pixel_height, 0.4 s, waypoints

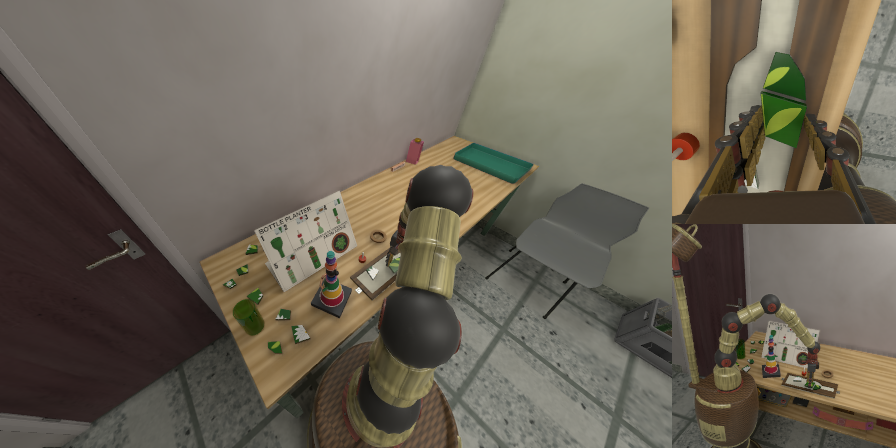R 270 841 591, -1 100 -1, 79 0 -62, 48. Base. Camera 891, 0 70 71, 100 0 0

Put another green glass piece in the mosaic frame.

R395264042500500500495 B500500500
